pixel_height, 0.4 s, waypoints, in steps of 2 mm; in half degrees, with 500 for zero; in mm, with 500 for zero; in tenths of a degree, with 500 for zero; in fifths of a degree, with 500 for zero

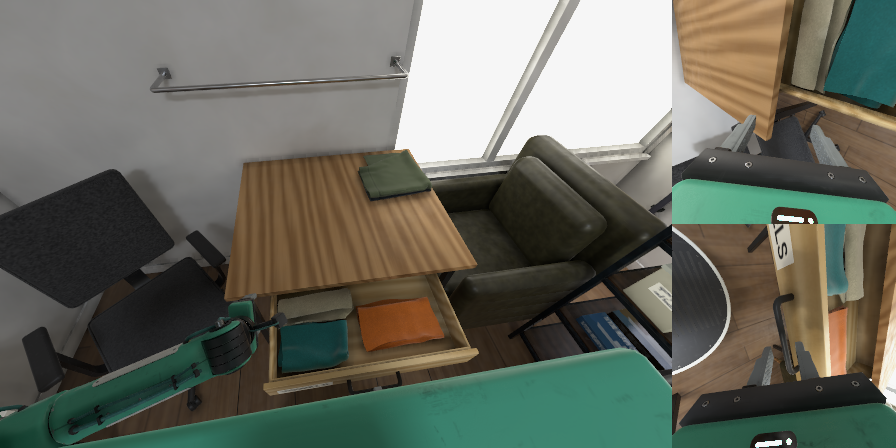R 111 793 99, -9 78 61, -10 -62 78, 33. L -217 675 274, -8 78 62, 12 62 -78, 81. Base. Head -9 49. Camera 1547, 0 75 66, 100 0 0

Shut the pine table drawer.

R374389356520500502499 L253313436 B500500500 E500500
